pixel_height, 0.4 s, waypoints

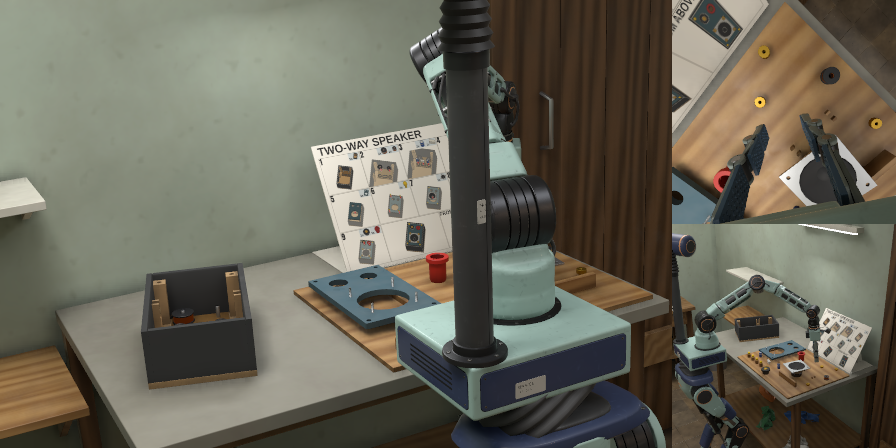R 300 689 2052, 1 100 9, 99 0 -13, 50. Base. Camera 796, -2 31 95, 100 7 0

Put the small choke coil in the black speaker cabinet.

R543229073499513500500 B500500500
